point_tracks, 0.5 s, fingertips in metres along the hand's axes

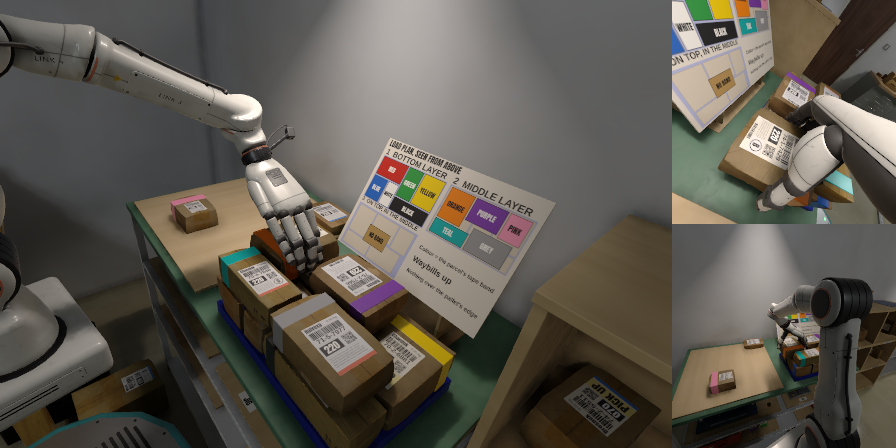R -99 39 847, 0 83 56, 65 43 -63, 136, tips 22 -18 174, 30 152 176, 6 150 178, -18 150 172, -39 151 143. Base. Camera 625, 8 -86 -51
0: (288.5, 194.8, 0.779)
1: (273.6, 225.4, 0.895)
2: (312.9, 256.5, 0.798)
3 thumb: (0.022, -0.018, 0.174)
4 index: (0.030, 0.152, 0.176)
5 middle: (0.006, 0.150, 0.178)
6 ring: (-0.018, 0.150, 0.172)
7 little: (-0.039, 0.151, 0.143)
base: (0.000, 0.000, 0.000)

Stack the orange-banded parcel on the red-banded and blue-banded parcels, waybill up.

0: (285.9, 186.3, 0.786)
1: (274.6, 223.6, 0.896)
2: (314.1, 246.9, 0.790)
3 thumb: (0.021, -0.018, 0.174)
4 index: (0.030, 0.151, 0.176)
5 middle: (0.006, 0.150, 0.177)
6 ring: (-0.018, 0.151, 0.172)
7 little: (-0.040, 0.149, 0.144)
